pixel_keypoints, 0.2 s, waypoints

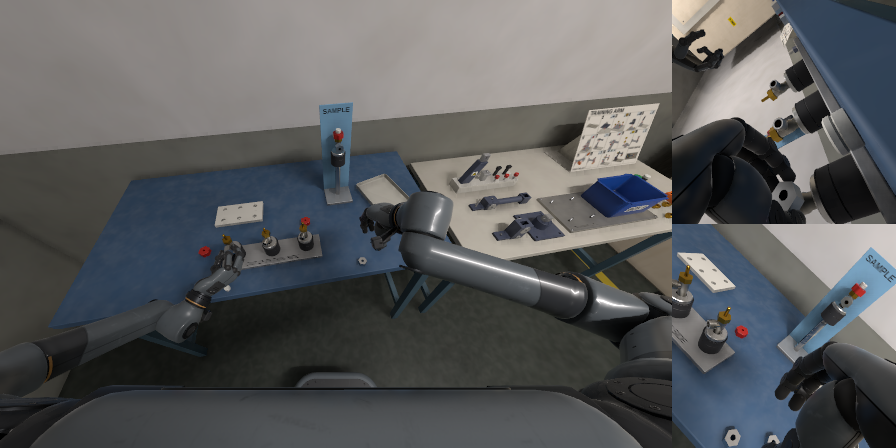R 99 33 589, -1 62 79, -37 -73 57, 43, tips 17 17 123, 26 77 124, 6 76 124, -13 40 67. L -337 90 704, -18 -78 60, -96 28 7, 25, tips 17 -25 123, 25 -67 124, 6 -67 124, -13 -41 67. Base. Head 0 52. Camera 697, 0 -62 -79

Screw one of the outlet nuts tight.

R544471500543533496530502504t500499500i500500500r500500500 L388595501387542495398539506t500498500i500503500m500500500r500500499 B500500500
